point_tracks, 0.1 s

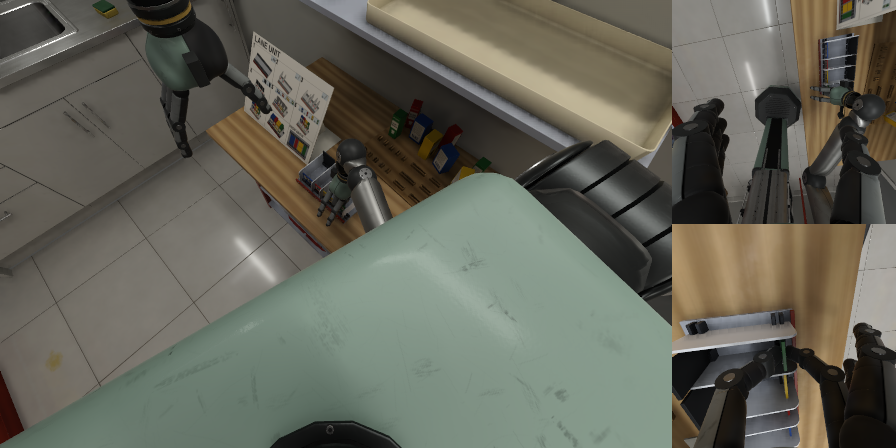R 18 -66 848, -9 49 87, -70 59 -40, 0, tips 0 -9 145, 23 82 143, 0 7 146, -23 79 145. L -190 -172 421, 0 41 91, 86 -47 21, 126, tips 0 76 145, 23 -74 147, 0 -74 147, -23 -74 147. Base. Head -31 66. Camera 819, 0 -40 -91
0: (344.7, 180.9, 0.744)
1: (342.3, 201.7, 0.852)
2: (338.2, 205.0, 0.844)
3: (0.000, -0.009, 0.145)
4: (0.023, 0.082, 0.143)
5: (0.000, 0.007, 0.146)
6: (-0.023, 0.079, 0.145)
10: (182.8, 45.9, 0.312)
11: (262.1, 104.8, 0.437)
12: (179.5, 138.3, 0.406)
13: (0.000, 0.076, 0.145)
14: (0.023, -0.074, 0.147)
15: (0.000, -0.074, 0.147)
16: (-0.023, -0.074, 0.147)
base: (0.000, 0.000, 0.000)
head: (-0.543, 1.151)

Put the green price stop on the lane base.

0: (344.6, 181.7, 0.748)
1: (342.2, 202.3, 0.856)
2: (338.2, 205.5, 0.848)
3: (0.000, 0.000, 0.140)
4: (0.023, 0.082, 0.144)
5: (0.000, -0.009, 0.139)
6: (-0.023, 0.080, 0.145)
10: (182.9, 45.8, 0.312)
11: (262.1, 104.8, 0.437)
12: (179.5, 138.2, 0.406)
